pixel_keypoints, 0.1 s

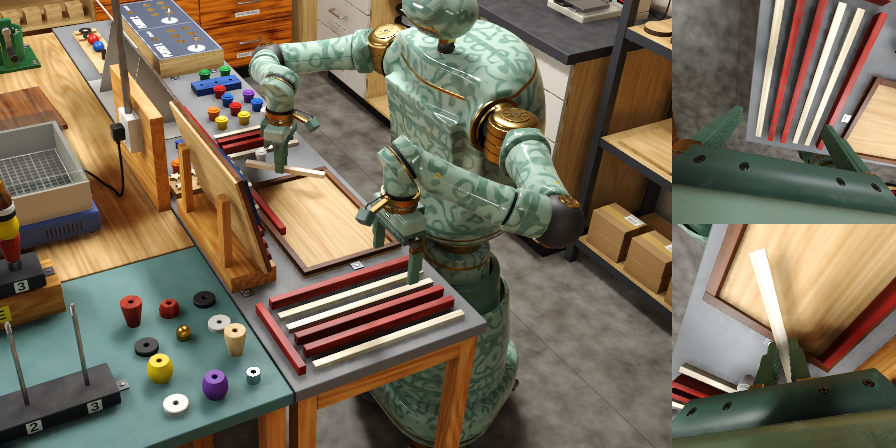R -130 -138 2011, -3 82 57, -25 55 -80, 15. L 110 64 1563, -2 81 58, -47 -52 71, 110. Base. Camera 1101, 3 -82 -57

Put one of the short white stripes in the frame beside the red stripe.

R443351491445415488441421495 L562471500 B500500500
